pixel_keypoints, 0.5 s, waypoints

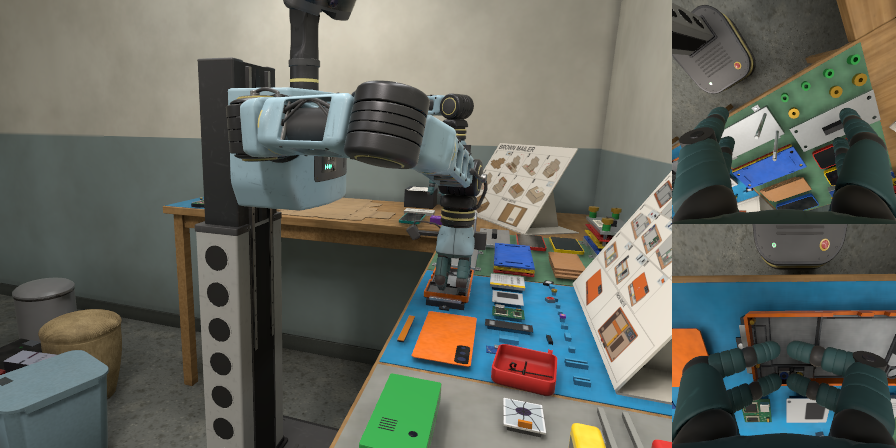R 219 131 858, -2 98 21, 33 -19 92, 5, tips 19 -11 109, 19 10 109, -19 10 109, -19 -10 109. L 318 -96 1255, -2 98 21, 76 -12 63, 112, tips 19 66 131, 19 -66 131, -19 -66 131, -19 66 131. Base. Camera 321, 1 -98 -21

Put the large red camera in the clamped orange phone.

R619503498613600495615592501t500499500i500501500m500501500r500499500 L616381500i500500500m500500500r500500500 B500500500
